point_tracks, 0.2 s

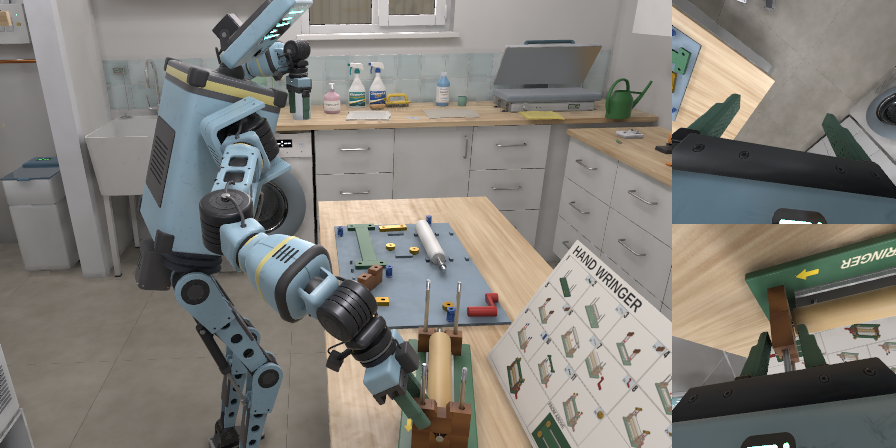R 135 294 846, 57 79 22, 19 -38 91, 36. L -129 -392 1879, 1 92 39, -45 -34 83, 110. Base. Camera 689, -1 -92 -38
0: (378.5, 352.8, 0.820)
1: (419.8, 421.7, 0.820)
2: (421.3, 396.9, 0.871)
10: (297.0, 76.1, 1.832)
11: (291.2, 108.3, 1.932)
12: (305.7, 114.5, 1.825)
base: (0.000, 0.000, 0.000)

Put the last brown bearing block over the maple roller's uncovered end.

0: (372.4, 342.2, 0.815)
1: (414.0, 411.6, 0.815)
2: (415.8, 387.3, 0.866)
10: (296.9, 76.1, 1.832)
11: (291.2, 108.2, 1.932)
12: (305.6, 114.5, 1.824)
